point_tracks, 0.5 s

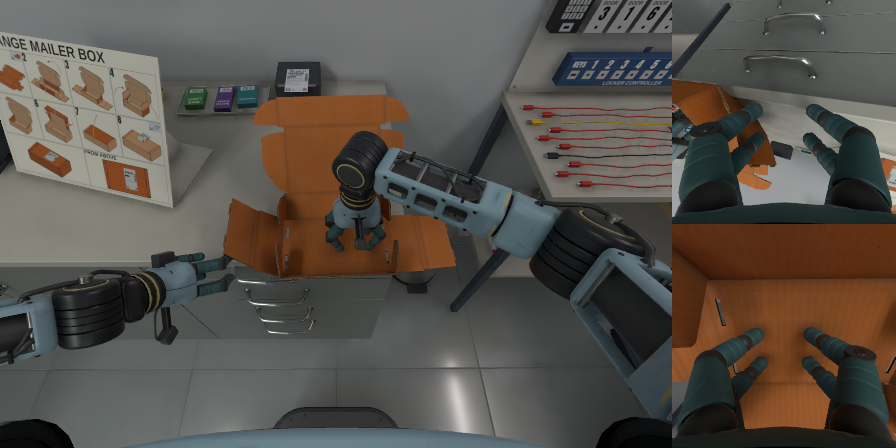R 37 29 670, 0 55 83, -100 4 -2, 41, tips 18 -29 131, 19 28 131, -19 29 131, -19 -27 131. L -227 80 603, 31 -11 94, -95 -1 31, 45, tips 18 31 131, 19 -30 131, -19 -30 131, -19 30 131. Base. Head 0 56. Camera 1487, 0 -55 -83
0: (356.1, 201.5, 0.570)
1: (367.8, 236.6, 0.671)
2: (338.2, 237.8, 0.670)
3: (0.018, -0.029, 0.131)
4: (0.019, 0.028, 0.131)
5: (-0.019, 0.029, 0.131)
6: (-0.019, -0.027, 0.131)
10: (157.8, 286.1, 0.489)
11: (197.1, 265.9, 0.613)
12: (226.3, 267.6, 0.592)
13: (0.018, 0.031, 0.131)
14: (0.019, -0.030, 0.131)
15: (-0.019, -0.030, 0.131)
16: (-0.019, 0.030, 0.131)
base: (0.000, 0.000, 0.000)
head: (-0.003, 0.984)

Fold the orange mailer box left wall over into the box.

0: (355.8, 204.7, 0.578)
1: (368.5, 239.0, 0.679)
2: (337.3, 240.4, 0.677)
4: (0.019, 0.032, 0.133)
5: (-0.019, 0.030, 0.132)
6: (-0.019, -0.025, 0.131)
10: (178.2, 227.1, 0.489)
11: (227.5, 241.7, 0.605)
12: (253.0, 236.4, 0.572)
13: (0.018, 0.031, 0.132)
15: (-0.019, -0.031, 0.130)
16: (-0.019, 0.031, 0.131)
